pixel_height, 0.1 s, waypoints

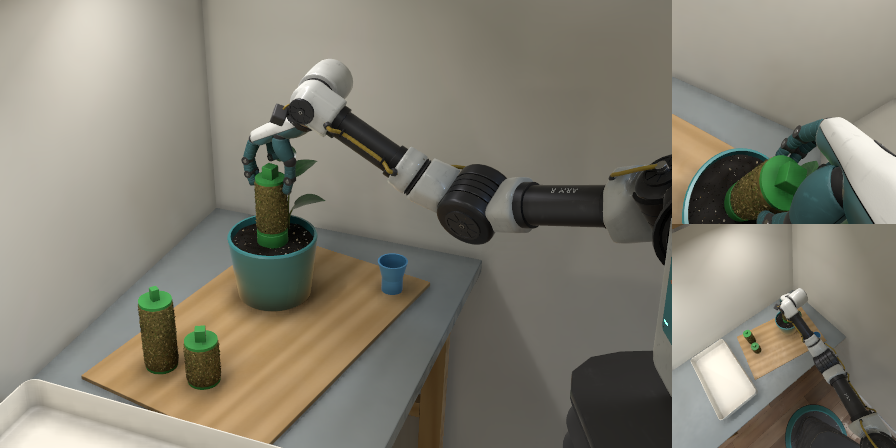R -116 760 1518, -3 100 -4, -82 0 58, 55, tips 16 10 124, 24 79 125, 6 80 126, -10 43 56, -22 41 51. Base. Camera 1002, 0 49 87, 100 0 0

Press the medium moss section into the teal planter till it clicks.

R268165270501500500526t499489500i500515500m500515500r500498506l500498505 B500500500
